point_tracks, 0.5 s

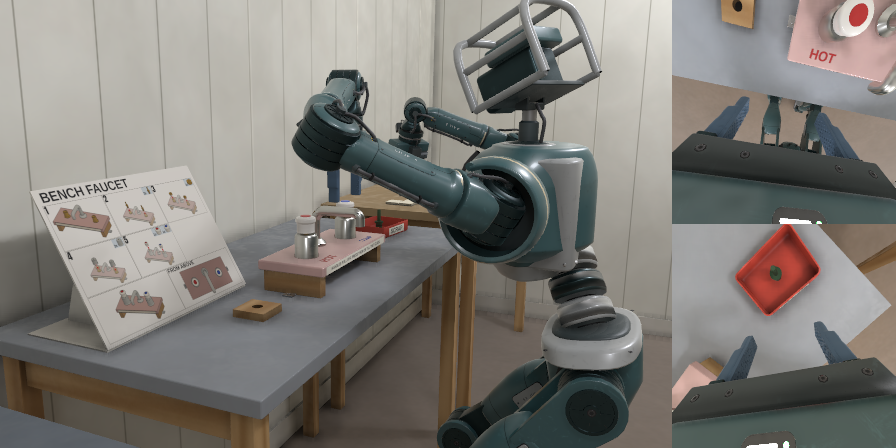R 190 -126 1872, -13 90 42, 87 -9 48, 79. L 19 -63 1297, 1 98 20, 44 -19 88, 90. Base. Camera 434, 0 -98 -20
0: (408.4, 139.7, 1.823)
1: (386.4, 180.4, 1.849)
2: (414.9, 178.4, 1.896)
10: (344.2, 131.0, 1.273)
11: (355.7, 187.8, 1.346)
12: (332.1, 195.6, 1.249)
base: (0.000, 0.000, 0.000)

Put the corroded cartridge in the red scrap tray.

done
